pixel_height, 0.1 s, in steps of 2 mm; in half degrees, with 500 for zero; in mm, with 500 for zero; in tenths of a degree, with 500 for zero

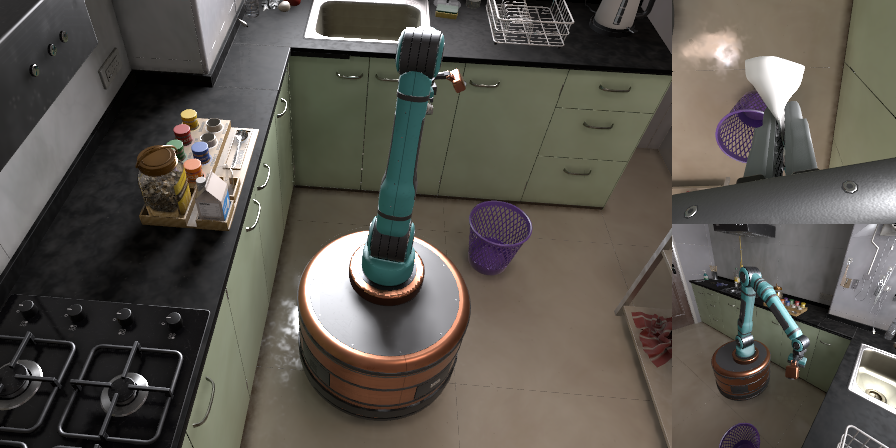R 356 1240 1762, 6 100 1, -12 0 99, 4. Base. Camera 1953, 1 73 68, 100 -2 0

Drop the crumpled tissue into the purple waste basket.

R437123335500500498501 B500500500
